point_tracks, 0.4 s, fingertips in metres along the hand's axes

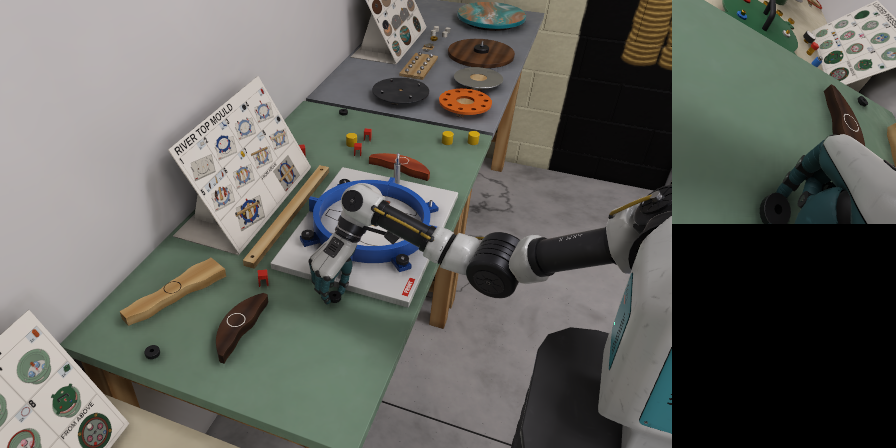R -5 156 1350, 0 79 61, -72 43 -55, 14, tips 15 26 125, 15 66 126, 7 44 74, -10 40 66, -21 39 59. Base. Camera 970, -1 -79 -61
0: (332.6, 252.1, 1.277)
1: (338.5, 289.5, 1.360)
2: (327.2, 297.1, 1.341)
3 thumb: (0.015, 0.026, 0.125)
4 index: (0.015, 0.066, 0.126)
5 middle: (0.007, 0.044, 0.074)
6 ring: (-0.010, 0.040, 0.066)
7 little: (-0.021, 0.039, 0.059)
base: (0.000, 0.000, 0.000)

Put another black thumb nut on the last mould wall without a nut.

0: (332.7, 246.9, 1.269)
1: (336.2, 286.5, 1.348)
2: (329.7, 290.9, 1.337)
3 thumb: (0.016, 0.040, 0.121)
4 index: (0.017, 0.052, 0.121)
5 middle: (0.007, 0.044, 0.070)
6 ring: (-0.010, 0.040, 0.062)
7 little: (-0.020, 0.039, 0.056)
